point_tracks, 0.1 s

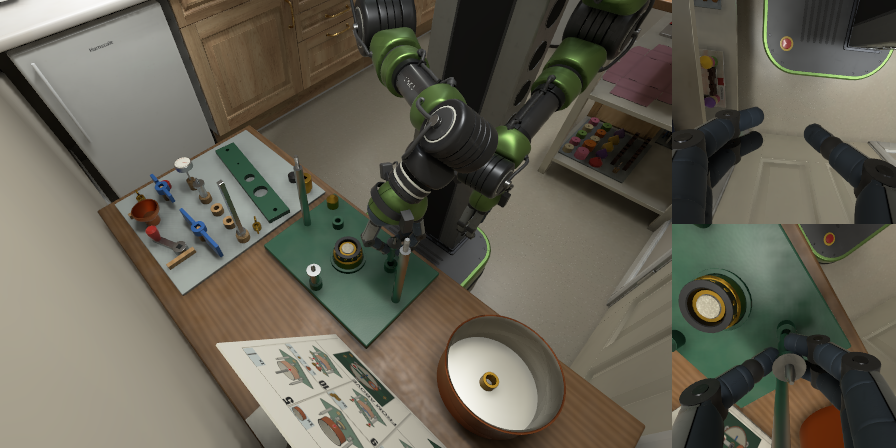R 97 39 637, 4 60 80, 97 -21 11, 4, tips 0 -11 144, 12 9 146, -12 11 146. L 327 1 860, 4 60 80, 72 -57 40, 34, tips 0 26 146, 12 -25 147, -12 -25 147. Base. Camera 1429, -4 -60 -80
0: (396.8, 200.5, 0.541)
1: (384.1, 246.7, 0.636)
2: (397.0, 243.7, 0.638)
3: (0.000, -0.011, 0.144)
4: (0.012, 0.009, 0.146)
5: (-0.012, 0.011, 0.146)
10: (488.6, 188.9, 0.765)
11: (479.9, 216.7, 0.871)
12: (467.0, 229.9, 0.850)
13: (0.000, 0.026, 0.146)
14: (0.012, -0.025, 0.147)
15: (-0.012, -0.025, 0.147)
base: (0.000, 0.000, 0.000)

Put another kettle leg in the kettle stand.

0: (396.5, 200.5, 0.543)
1: (385.0, 246.6, 0.637)
2: (395.9, 244.0, 0.639)
3: (0.000, -0.001, 0.139)
4: (0.012, -0.001, 0.142)
5: (-0.012, 0.000, 0.141)
10: (488.7, 188.8, 0.765)
11: (480.0, 216.7, 0.871)
12: (467.0, 229.9, 0.850)
